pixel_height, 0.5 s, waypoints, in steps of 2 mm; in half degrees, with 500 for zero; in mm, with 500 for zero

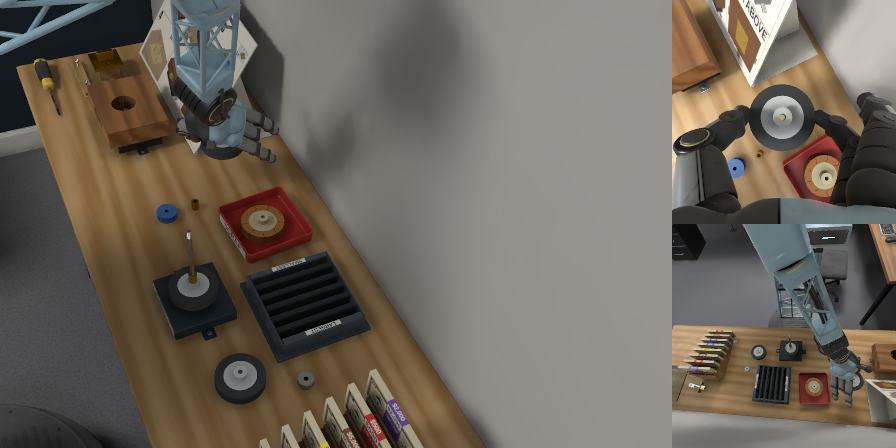R -140 1011 1147, 4 84 54, 100 -1 -6, 84, tips 0 -57 176, 30 102 173, 0 50 178, -30 102 173. Camera 1944, 7 74 67, 100 -9 0

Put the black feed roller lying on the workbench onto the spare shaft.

R214125511500565501485t500517499i500493504m500476497r500494503
